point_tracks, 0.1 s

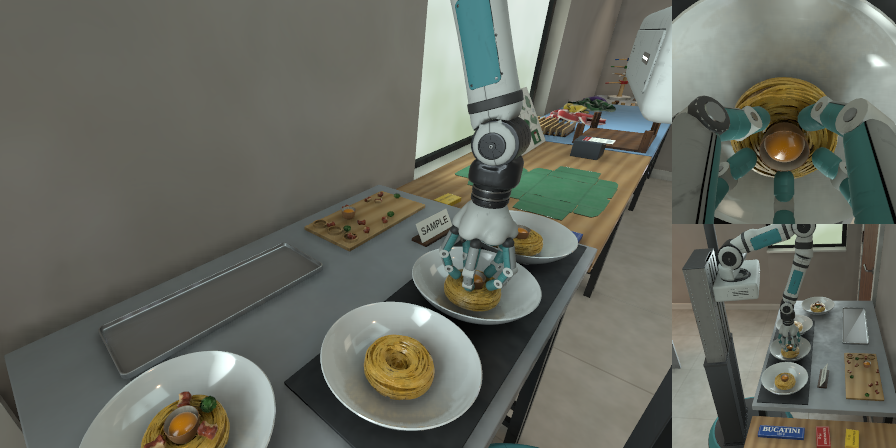R 261 94 662, 2 89 46, 3 46 -89, 49, tips 0 -32 146, 31 -10 147, 19 26 146, -19 27 146, -30 -10 146. Base. Camera 456, -3 -89 -46
0: (485.1, 216.0, 0.606)
1: (467.3, 262.9, 0.692)
2: (481.3, 284.6, 0.631)
3: (0.000, -0.032, 0.146)
4: (0.031, -0.010, 0.147)
5: (0.019, 0.026, 0.146)
6: (-0.019, 0.027, 0.146)
7: (-0.030, -0.010, 0.146)
base: (0.000, 0.000, 0.000)

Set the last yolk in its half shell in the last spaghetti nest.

0: (485.3, 213.0, 0.604)
1: (467.5, 260.5, 0.690)
2: (481.4, 281.8, 0.630)
4: (0.031, -0.010, 0.146)
6: (-0.018, 0.026, 0.147)
